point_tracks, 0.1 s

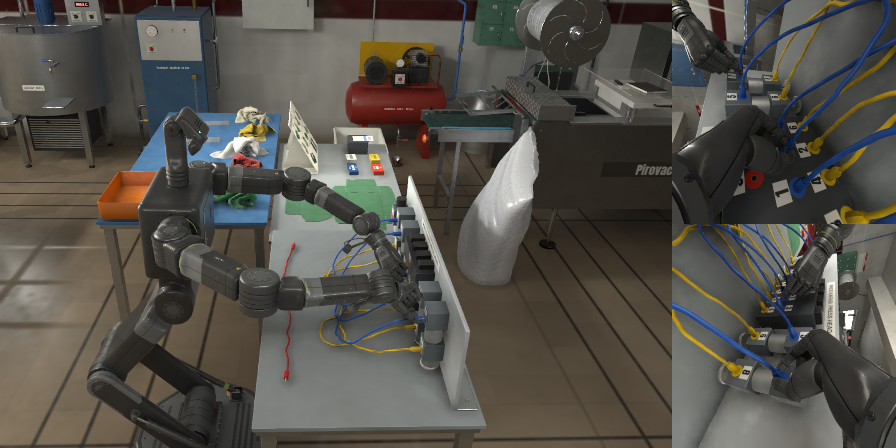R 221 255 1641, 60 72 35, 7 -48 87, 5, tips 16 30 125, 17 53 125, 6 45 63, -10 43 55, -22 42 50. L 212 189 1899, 61 68 41, -5 -48 88, 2, tips 18 -35 124, 17 -58 126, 7 -45 62, -10 -43 55, -22 -42 51. Base. Camera 1181, 3 -88 -48
0: (389.7, 284.9, 1.599)
1: (414.2, 317.2, 1.630)
2: (413.8, 311.7, 1.652)
3: (0.016, 0.030, 0.125)
4: (0.017, 0.053, 0.125)
5: (0.006, 0.045, 0.063)
6: (-0.010, 0.043, 0.055)
7: (-0.022, 0.042, 0.050)
10: (379.1, 257.1, 1.850)
11: (400.2, 279.4, 1.908)
12: (401.2, 283.3, 1.889)
13: (0.018, -0.035, 0.124)
14: (0.017, -0.058, 0.126)
15: (0.007, -0.045, 0.062)
16: (-0.010, -0.043, 0.055)
17: (-0.022, -0.042, 0.051)
base: (0.000, 0.000, 0.000)

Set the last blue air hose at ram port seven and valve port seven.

0: (391.8, 285.5, 1.600)
1: (416.2, 317.3, 1.633)
2: (415.9, 312.8, 1.650)
3: (0.020, 0.059, 0.114)
4: (0.021, 0.027, 0.112)
5: (0.006, 0.045, 0.062)
7: (-0.021, 0.041, 0.051)
10: (381.1, 257.0, 1.854)
11: (402.4, 279.3, 1.911)
12: (403.4, 282.8, 1.893)
13: (0.019, -0.061, 0.113)
14: (0.021, -0.031, 0.113)
16: (-0.010, -0.042, 0.056)
17: (-0.021, -0.041, 0.052)
